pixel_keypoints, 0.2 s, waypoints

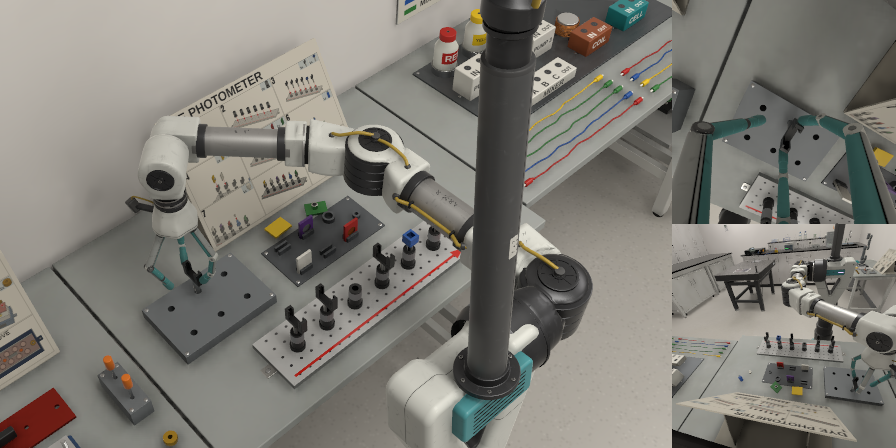R -289 97 1675, 1 67 74, 74 -50 45, 56, tips 0 -38 199, 29 15 200, -29 15 200. Base. Camera 1406, 0 -67 -75

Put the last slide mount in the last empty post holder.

R352494482348569485374544481t500500500i494499499m506499499 B500500500
